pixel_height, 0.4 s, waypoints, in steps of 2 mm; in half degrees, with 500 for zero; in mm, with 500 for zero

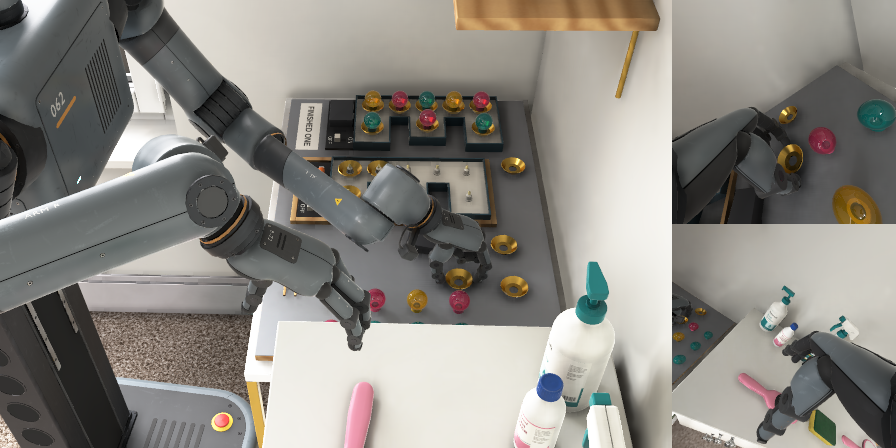R -53 687 540, -1 100 -1, 99 1 -15, 96, tips 17 -13 122, 29 106 123, 6 107 125, -18 107 121. L 178 1037 883, 4 100 0, -99 4 -12, 28, tips 17 -15 124, 26 -75 125, 6 -44 74, -13 -40 66. Camera 1850, -2 72 70, 100 3 0

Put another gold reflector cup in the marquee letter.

R303308581t500500500i500500500m500500500r500500500 L459271408500500500497t501498500i500501500m500500500
